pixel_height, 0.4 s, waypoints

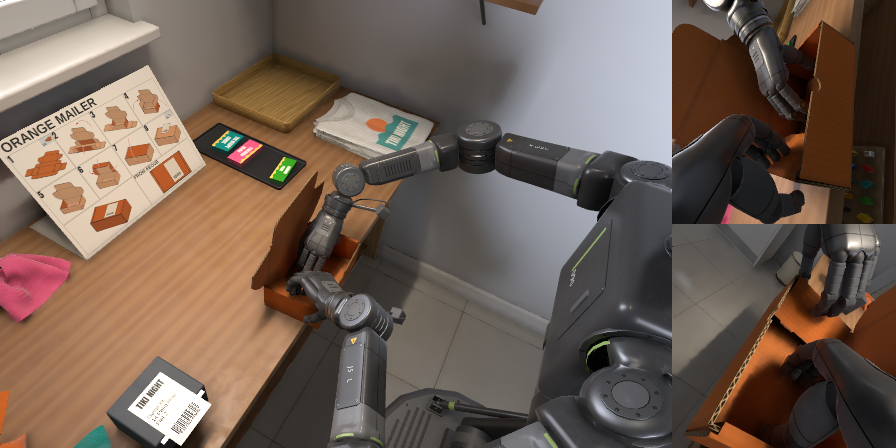R 47 838 648, -9 100 3, -42 -1 -91, 63, tips 15 8 124, 21 85 125, 4 86 125, -12 86 122, -26 83 111. L 18 789 503, -46 88 10, 22 22 -95, 44, tips 15 -18 124, 21 -77 126, 4 -77 125, -12 -74 121, -28 -76 109. Base. Camera 856, 8 73 68, 99 -10 0

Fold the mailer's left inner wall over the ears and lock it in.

R320265010501500499498t502501501i500498501m500500500r500500500l499504498 L300305057499531483499t500499500i500500500m500501500r500500500l500500500 B500500500
